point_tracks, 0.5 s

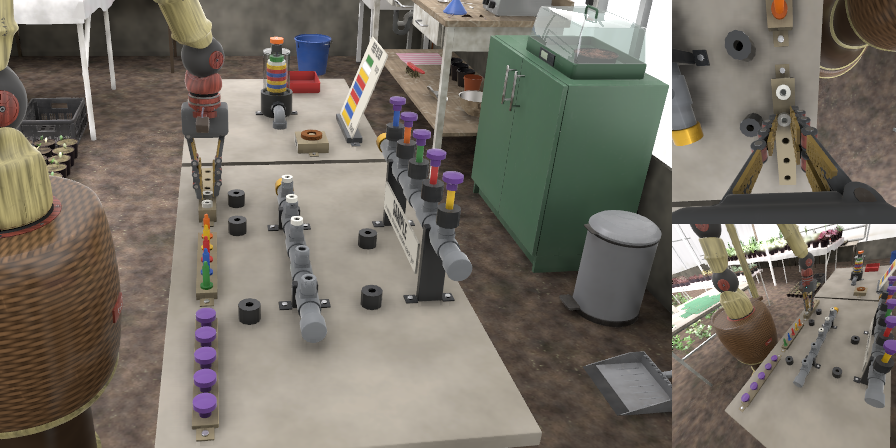R -271 -79 1532, -5 89 45, -99 2 -15, 20. Camera 697, 4 -89 -46
0: (204.7, 131.7, 1.477)
1: (216.3, 185.3, 1.535)
2: (197.0, 185.7, 1.529)

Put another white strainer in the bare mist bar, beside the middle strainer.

0: (205.4, 116.8, 1.455)
1: (216.4, 171.7, 1.512)
2: (198.4, 172.0, 1.507)
